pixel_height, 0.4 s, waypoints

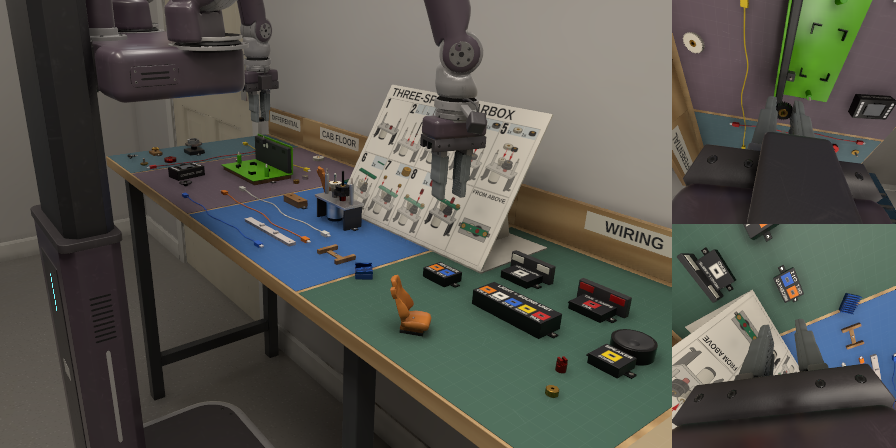R 192 312 976, -1 100 0, -94 -1 -35, 29. L -202 322 1638, 1 100 2, -81 2 -58, 20. Base. Camera 464, 0 36 93, 100 -1 0

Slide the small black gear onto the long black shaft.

R448189152500500500500 L270128141499501499495 B500500500
